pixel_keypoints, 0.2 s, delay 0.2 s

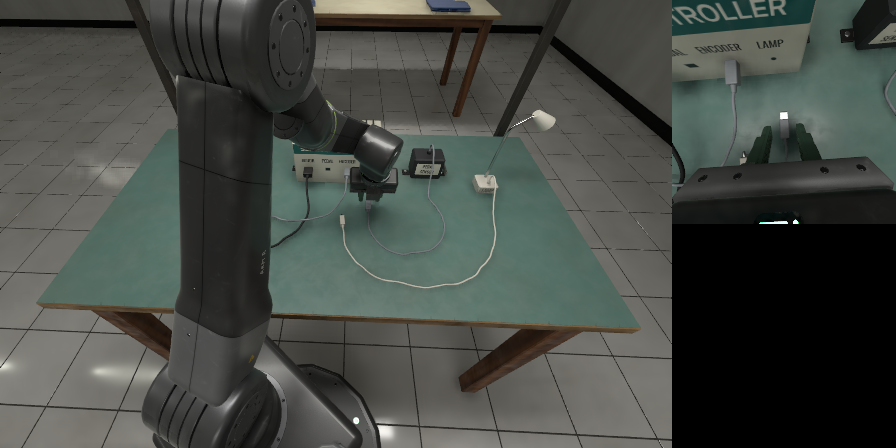R 90 -74 787, 1 32 95, 100 2 -2, 34. Camera 1421, 0 -65 -76

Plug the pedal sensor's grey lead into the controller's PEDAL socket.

R537434515522463514542463513
